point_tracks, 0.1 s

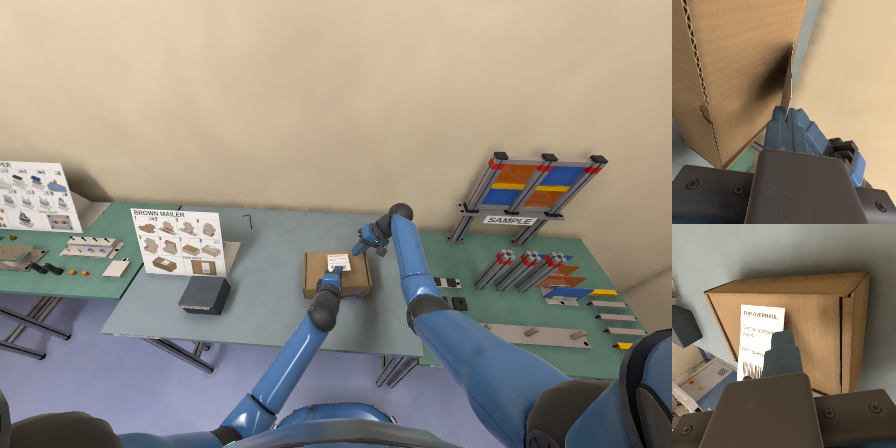R 71 98 902, -57 56 60, 82 33 47, 0. L 9 157 843, 20 -36 91, -3 -93 -36, 0. Base. Camera 869, 0 -65 -76
0: (377.1, 232.3, 0.830)
1: (352.5, 249.6, 0.897)
2: (356.8, 251.2, 0.907)
10: (329.7, 291.4, 0.734)
11: (337.5, 267.0, 0.839)
12: (337.7, 272.2, 0.847)
base: (0.000, 0.000, 0.000)

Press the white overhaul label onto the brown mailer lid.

0: (367.0, 233.5, 0.832)
1: (343.0, 250.6, 0.899)
2: (347.8, 252.2, 0.909)
10: (329.6, 298.5, 0.750)
11: (337.3, 273.7, 0.856)
12: (337.5, 278.7, 0.863)
